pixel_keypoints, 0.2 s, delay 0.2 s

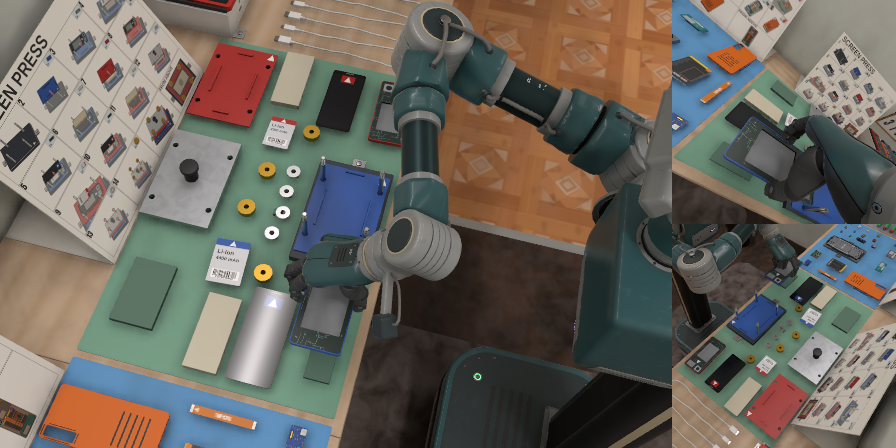R -10 105 1024, -3 47 88, -97 -24 9, 69, tips 15 5 125, 24 88 126, 6 88 125, -10 42 56, -22 41 51. Base. Camera 1051, 2 -49 -87

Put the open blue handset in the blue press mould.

R501456538524523537476505536t501520499i499491500m500490499r500500501l501500501 B500500500
